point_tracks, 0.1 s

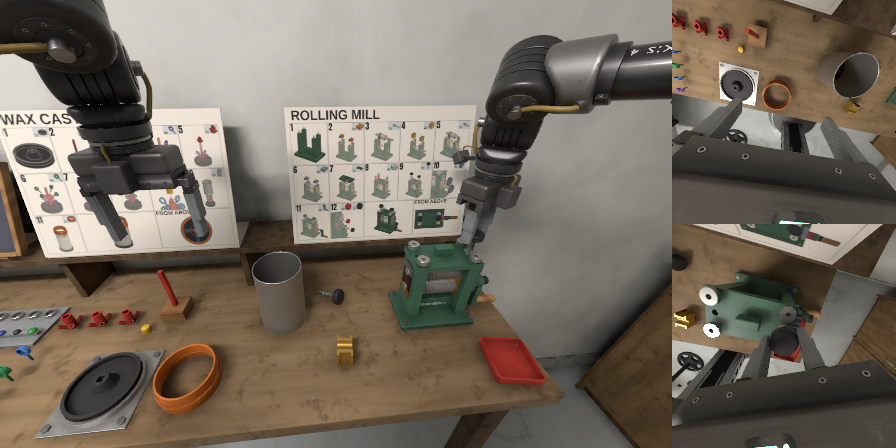R 280 19 507, 0 86 52, 85 -27 45, 36. L -268 8 381, 0 86 52, 100 -5 8, 110. Base. Camera 497, 0 -85 -52
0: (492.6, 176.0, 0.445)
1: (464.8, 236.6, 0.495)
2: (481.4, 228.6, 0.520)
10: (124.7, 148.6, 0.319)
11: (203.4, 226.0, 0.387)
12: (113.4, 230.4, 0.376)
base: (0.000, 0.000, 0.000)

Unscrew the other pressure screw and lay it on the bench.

0: (492.7, 175.6, 0.445)
1: (467.7, 236.1, 0.495)
2: (478.8, 228.3, 0.519)
10: (124.7, 148.4, 0.319)
11: (203.5, 225.9, 0.386)
12: (113.4, 230.4, 0.375)
